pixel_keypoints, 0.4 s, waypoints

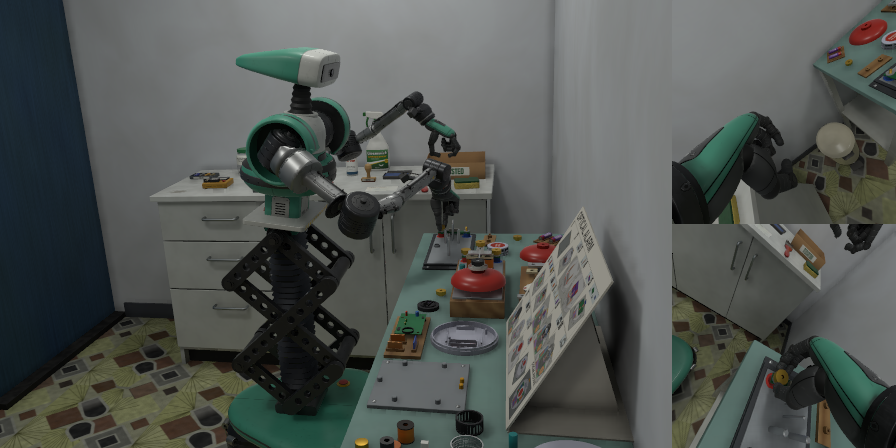R 317 4 2087, 7 96 27, 33 -28 90, 18, tips 15 33 124, 23 66 125, 6 66 124, -10 40 60, -21 40 54. L 368 -223 2336, 7 96 28, -94 -3 33, 12, tips 18 -28 106, 18 -66 108, 6 -43 74, -9 -40 66, -22 -39 59. Base. Camera 648, -7 -96 -28

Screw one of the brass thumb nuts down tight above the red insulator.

R602443500601501505605498496t501511497i499495499m500498499r500501497l500501497 L606348500601401501613401500i500500499m500500500r500500500l500500499 B500500500
